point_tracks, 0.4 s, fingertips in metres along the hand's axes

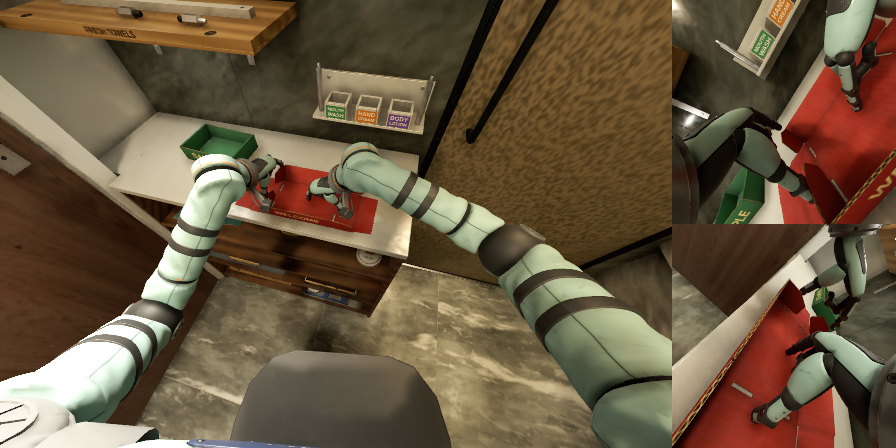R -31 -53 598, 7 43 90, -90 -36 25, 58, tips 13 -9 102, 13 88 104, 5 37 63. L -165 -115 588, -4 25 97, -37 90 -25, 61, tips 12 11 103, 13 -89 103, 5 -37 63. Base. Camera 1284, -1 -54 -84
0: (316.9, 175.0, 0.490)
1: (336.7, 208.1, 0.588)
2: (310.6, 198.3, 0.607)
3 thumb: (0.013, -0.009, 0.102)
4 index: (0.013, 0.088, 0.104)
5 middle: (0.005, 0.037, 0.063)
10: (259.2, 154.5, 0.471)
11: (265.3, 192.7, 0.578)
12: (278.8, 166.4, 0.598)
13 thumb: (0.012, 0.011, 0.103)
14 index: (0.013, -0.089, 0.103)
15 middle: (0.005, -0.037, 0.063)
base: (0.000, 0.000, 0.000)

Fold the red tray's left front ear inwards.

0: (317.4, 177.8, 0.501)
1: (335.2, 209.2, 0.599)
2: (314.5, 201.5, 0.616)
3 thumb: (0.017, -0.006, 0.103)
4 index: (0.014, 0.074, 0.107)
10: (267.7, 165.5, 0.455)
11: (272.4, 202.8, 0.561)
12: (286.1, 175.5, 0.581)
